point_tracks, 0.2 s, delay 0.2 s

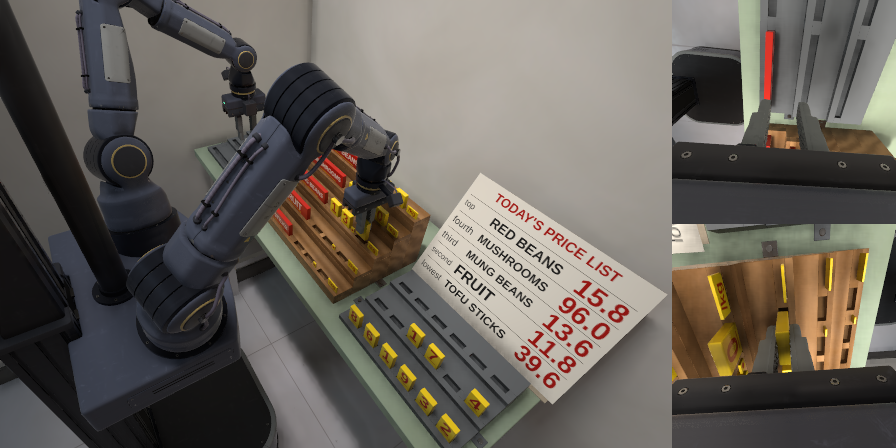R 67 6 928, -7 74 67, -82 34 -46, 11. L -260 -264 1126, -8 74 67, 82 -33 46, 27. Base. Camera 737, 8 -74 -67
0: (369.4, 185.3, 0.848)
1: (367.8, 223.2, 0.935)
2: (357.6, 227.6, 0.921)
10: (242.6, 93.2, 1.046)
11: (253.5, 131.0, 1.137)
12: (238.5, 134.7, 1.115)
base: (0.000, 0.000, 0.000)

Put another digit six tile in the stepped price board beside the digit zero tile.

0: (368.0, 193.9, 0.865)
1: (369.1, 229.3, 0.956)
2: (353.9, 235.9, 0.934)
10: (242.6, 93.3, 1.046)
11: (253.6, 131.0, 1.137)
12: (238.5, 134.7, 1.115)
